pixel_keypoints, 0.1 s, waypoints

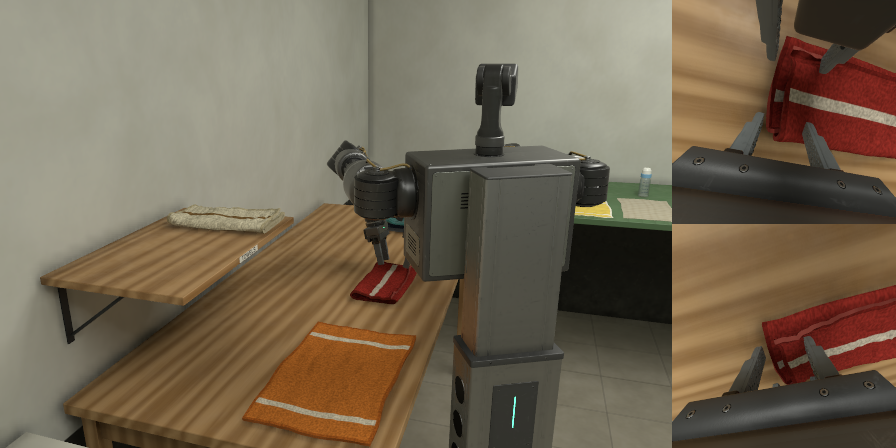R 246 129 1951, -25 93 28, -36 18 -92, 55. L 162 119 1982, 21 97 12, -35 19 -92, 55. Base. Camera 765, -2 -95 -31

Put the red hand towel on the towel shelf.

R582509500574554501569562501 L539503501543557502549548502 B500500499
